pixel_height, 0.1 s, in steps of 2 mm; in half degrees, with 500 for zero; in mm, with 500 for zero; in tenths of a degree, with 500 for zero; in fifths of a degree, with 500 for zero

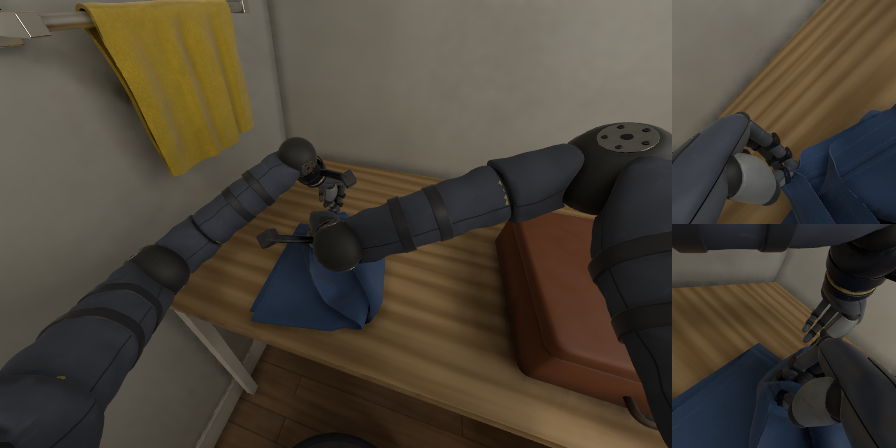R -48 426 384, -18 96 23, -2 -24 97, 0, tips 14 48 121, 22 58 127, 3 55 125, -12 49 122, -28 50 109. L -5 424 515, 1 100 1, -51 1 -86, 0, tips 14 -47 121, 22 -54 126, 5 -55 125, -13 -49 122, -28 -51 110. Base. Head 6 43. Camera 1298, 0 68 73, 100 0 0

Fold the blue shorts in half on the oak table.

R307248427501498501500t506532479i496471486m502489494r500501500l500501500 L328211428499499500500t507468479i497524488m499511495r500500500l500499500 B500500500
